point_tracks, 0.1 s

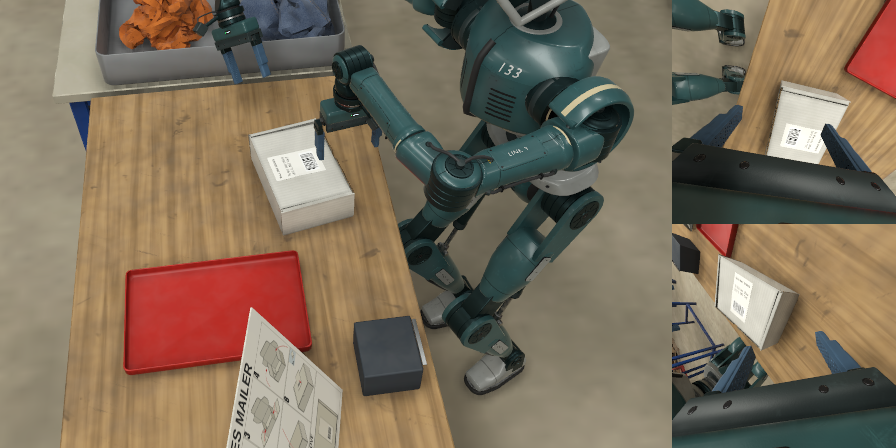R -197 -345 1780, 30 90 30, -75 3 66, 85. L 25 -160 1586, -3 65 76, -94 25 -25, 110. Base. Camera 2112, 0 -64 -77
0: (232.0, 22.7, 1.744)
1: (265.7, 70.0, 1.745)
2: (234.7, 77.3, 1.814)
10: (349.5, 100.6, 1.495)
11: (317.3, 152.6, 1.570)
12: (376.2, 138.6, 1.602)
base: (0.000, 0.000, 0.000)

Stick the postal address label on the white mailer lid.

0: (231.8, 22.6, 1.744)
1: (269.3, 69.0, 1.738)
2: (231.0, 78.0, 1.823)
10: (349.1, 101.1, 1.495)
11: (317.1, 153.1, 1.571)
12: (376.1, 138.8, 1.602)
